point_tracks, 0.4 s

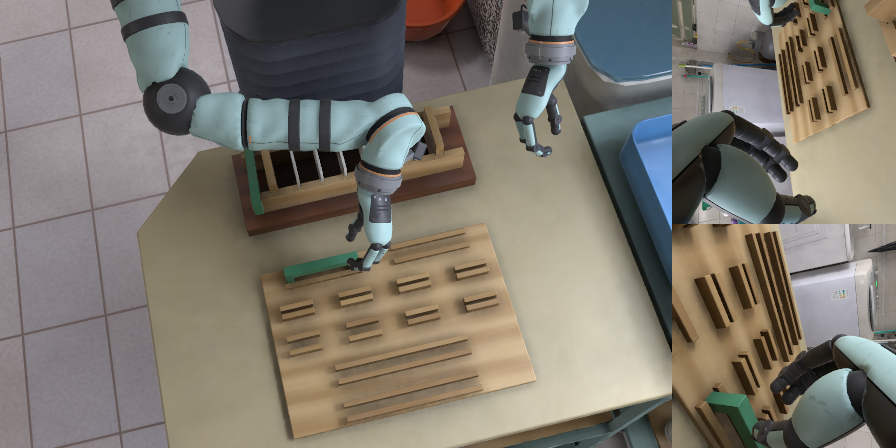R 28 35 1238, -45 45 77, 22 89 -39, 26, tips 13 20 105, 18 59 105, 3 59 105. L 299 -122 1195, 46 62 63, 61 -74 29, 24, tips 13 -21 105, 17 -57 106, 3 -57 105. Base. Camera 1232, -5 -39 -92
0: (395.3, 209.2, 1.145)
1: (350.5, 232.9, 1.247)
2: (357.9, 261.4, 1.229)
3: (0.013, 0.020, 0.105)
4: (0.018, 0.059, 0.105)
5: (0.003, 0.059, 0.105)
10: (519.3, 74.3, 1.119)
11: (555.0, 125.7, 1.201)
12: (538.5, 147.8, 1.188)
13: (0.013, -0.021, 0.105)
14: (0.017, -0.057, 0.106)
15: (0.003, -0.057, 0.105)
base: (0.000, 0.000, 0.000)

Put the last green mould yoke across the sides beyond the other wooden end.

0: (393.7, 209.1, 1.144)
1: (349.1, 233.0, 1.246)
2: (356.4, 261.3, 1.228)
10: (517.9, 74.3, 1.119)
11: (553.8, 125.7, 1.201)
12: (537.2, 147.8, 1.188)
